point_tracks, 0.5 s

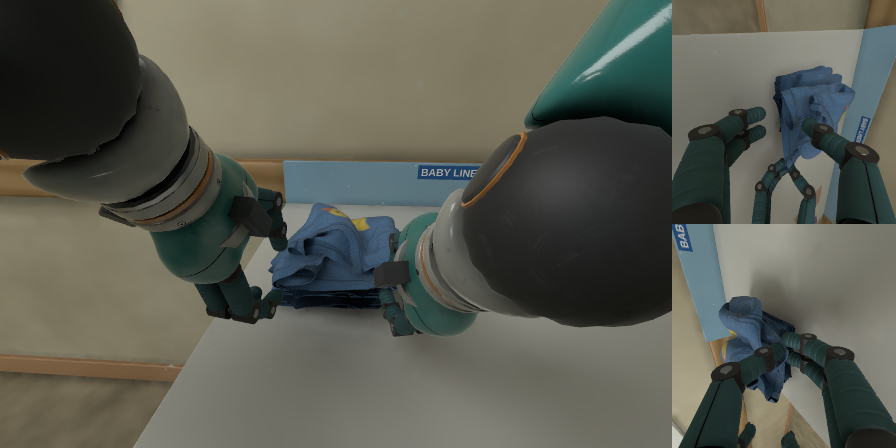R 66 69 333, -8 30 95, 9 95 -29, 0, tips 0 -7 144, 12 6 145, -12 7 146. L -67 44 311, 18 44 88, 20 -89 40, 39, tips 0 29 146, 12 -28 146, -12 -28 147. Base. Head 0 24. Camera 1073, 0 -91 -41
0: (440.6, 269.5, 0.219)
1: (394.5, 277.0, 0.336)
2: (397.1, 295.5, 0.331)
3: (0.000, -0.007, 0.144)
4: (0.012, 0.006, 0.145)
5: (-0.012, 0.007, 0.146)
10: (202.9, 209.8, 0.206)
11: (276.9, 239.1, 0.323)
12: (260.4, 294.6, 0.299)
13: (0.000, 0.029, 0.146)
14: (0.012, -0.028, 0.146)
15: (-0.012, -0.028, 0.147)
base: (0.000, 0.000, 0.000)
head: (0.001, 0.420)

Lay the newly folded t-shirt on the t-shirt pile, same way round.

0: (440.6, 269.4, 0.219)
1: (394.5, 276.9, 0.336)
2: (397.2, 295.4, 0.331)
3: (0.000, 0.005, 0.138)
4: (0.012, -0.002, 0.142)
5: (-0.012, -0.004, 0.141)
10: (219.0, 259.4, 0.228)
11: (284.6, 258.5, 0.347)
12: (272.0, 312.0, 0.329)
14: (0.012, -0.028, 0.147)
